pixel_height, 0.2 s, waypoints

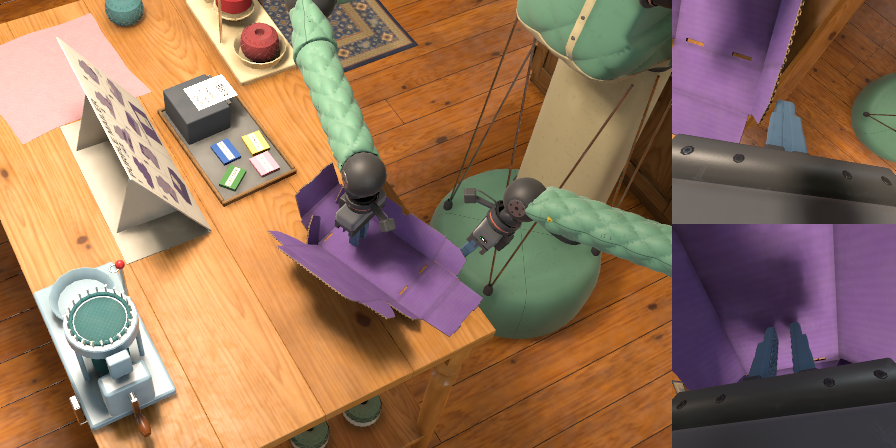R 151 1618 1131, 3 100 -1, -63 0 -77, 16. L 377 1608 1097, -42 91 1, 54 24 80, 0. Base. Camera 1641, 5 81 58, 100 -6 0

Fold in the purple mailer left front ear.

R357238016 L463250033501501500500 B500500500
